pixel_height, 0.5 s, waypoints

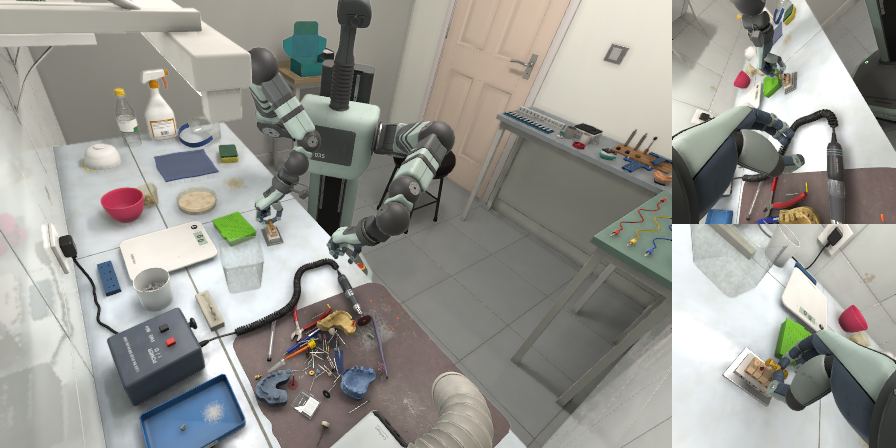R -125 684 826, 10 99 -6, -94 8 -33, 0, tips 14 28 90, 16 44 92, 6 37 53, -9 36 47. L 89 613 637, 0 100 0, 87 1 -49, 24, tips 12 -21 105, 20 -58 105, 5 -58 105, -8 -34 55. Base. Camera 728, 7 62 78, 99 -11 0

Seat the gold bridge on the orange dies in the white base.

R269224036497497497500t501505497i501496498m500500500r500500500 L343255114500500500499t500500500i500499500m500500500r500500500 B500500500
